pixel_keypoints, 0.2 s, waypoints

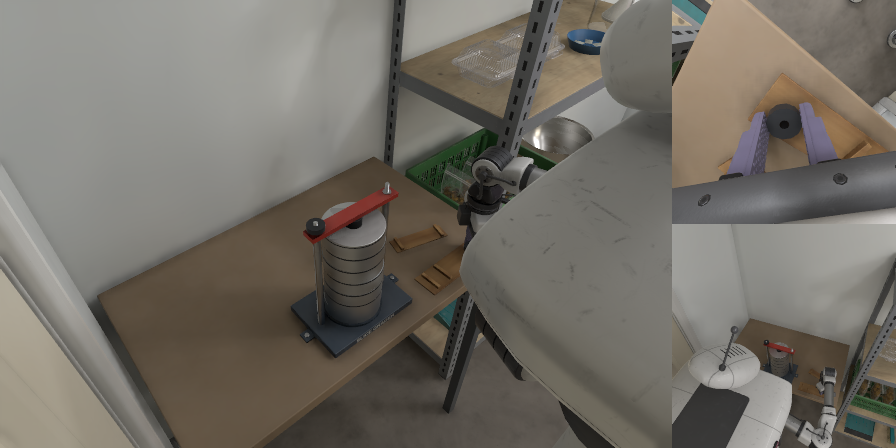R 312 50 1087, 1 74 68, 0 68 -74, 31. Base. Camera 809, -2 -73 -68

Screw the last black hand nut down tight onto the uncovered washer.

R645460482633517473635526494 B500500500
